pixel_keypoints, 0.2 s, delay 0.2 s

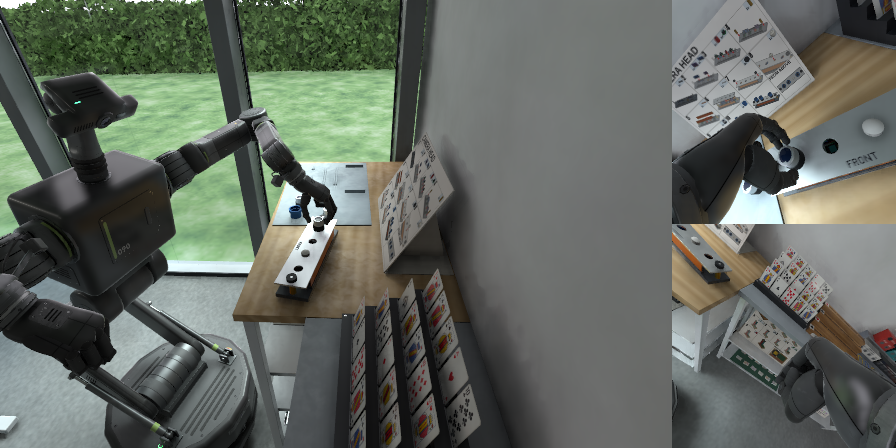R -388 222 567, 2 83 55, 100 -2 -1, 0, tips 21 44 80, 17 48 125, 6 43 74, -10 40 66, -22 39 59. L -55 -14 1051, 2 84 55, -100 -3 9, 38, tips 15 -20 124, 23 -73 125, 6 -73 125, -10 -40 65, -22 -39 59. Base. Camera 654, -3 -83 -55

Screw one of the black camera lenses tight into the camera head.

R232625499259701499271701499t500500500i500500500m500500500r500500500l500500500 L479439499473498477489485520t500500500i500500500m500500500r500500501l500500499 B500500500
